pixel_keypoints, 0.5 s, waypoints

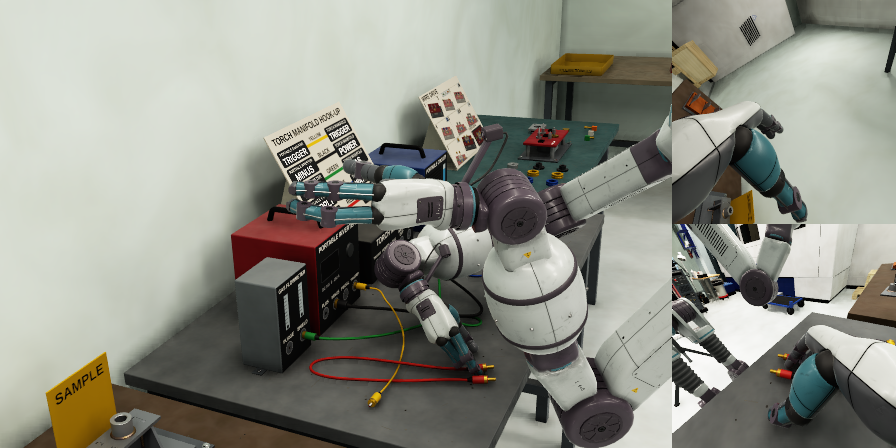R 285 277 1639, 65 72 26, -6 38 -92, 48, tips 21 11 153, 21 104 154, 9 55 92. L -10 -58 1079, -87 -23 44, 49 -32 81, 119, tips 21 14 152, 30 -130 154, 6 -130 154. Base. Camera 881, -4 -93 -36

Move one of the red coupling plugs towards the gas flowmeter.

R601646485635692485638720485t500500500i500500500m500500500 L571463500t500500500i500500500m500500500 B500500500
